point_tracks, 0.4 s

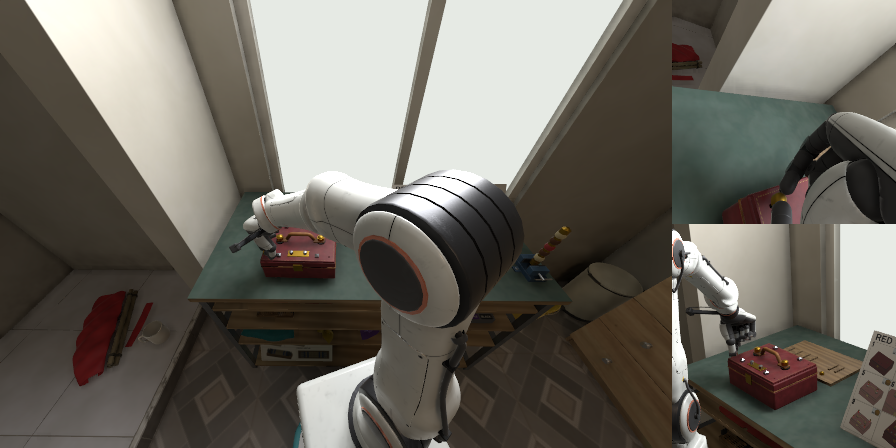R -239 95 772, 4 71 71, -67 -50 55, 2, tips 24 49 155, 26 81 157, 9 64 89, -15 61 80, -31 59 73. Base. Camera 709, 0 -74 -67
0: (255.4, 226.4, 0.688)
1: (267.3, 252.5, 0.766)
2: (264.1, 248.8, 0.778)
3: (0.024, 0.049, 0.155)
4: (0.026, 0.081, 0.157)
5: (0.009, 0.064, 0.089)
6: (-0.015, 0.061, 0.080)
7: (-0.031, 0.059, 0.073)
base: (0.000, 0.000, 0.000)

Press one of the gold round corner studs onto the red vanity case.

0: (255.1, 227.3, 0.692)
1: (267.7, 252.7, 0.771)
2: (264.8, 249.4, 0.782)
3: (0.025, 0.054, 0.152)
4: (0.027, 0.076, 0.155)
6: (-0.015, 0.062, 0.080)
